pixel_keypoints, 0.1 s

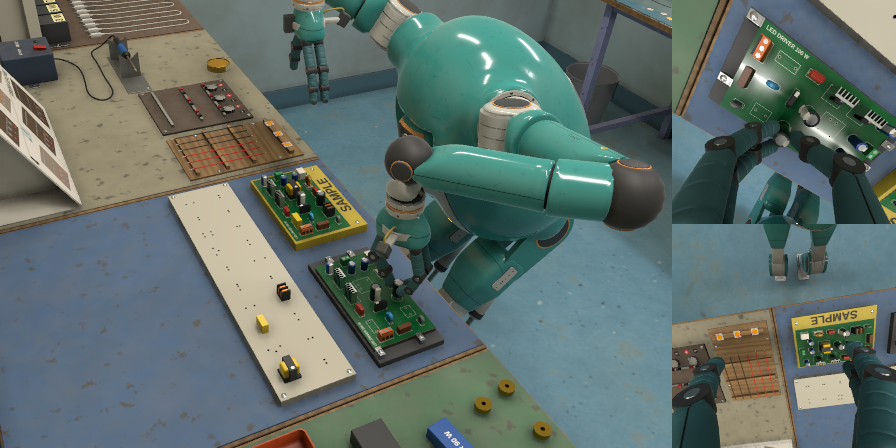R -59 -286 1385, -5 79 61, 37 59 -72, 126, tips 0 -75 146, 12 74 147, -12 74 147. L 102 95 1162, -2 80 60, -85 -33 41, 9, tips 0 13 146, 12 -13 147, -12 -13 147. Base. Camera 834, 5 -79 -61

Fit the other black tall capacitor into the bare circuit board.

L566499502554583500565589503t500496499i500502499m500502500 B500500500
